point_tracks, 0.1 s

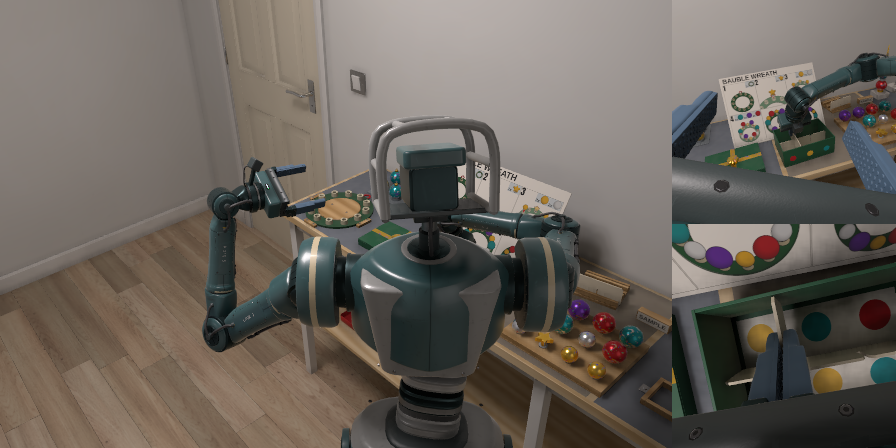R 363 94 1740, 37 60 71, 67 35 -65, 2. L -61 -90 1405, 91 -21 37, 40 71 -58, 110. Base. Camera 1915, -6 -85 -53
0: (450.7, 231.0, 1.655)
1: (457.5, 254.1, 1.747)
2: (463.6, 257.0, 1.733)
10: (260.2, 194.5, 1.361)
11: (319.8, 203.9, 1.367)
12: (299.0, 166.4, 1.443)
base: (0.000, 0.000, 0.000)

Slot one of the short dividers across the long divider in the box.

0: (450.5, 236.5, 1.664)
1: (457.0, 259.1, 1.757)
2: (463.5, 262.2, 1.742)
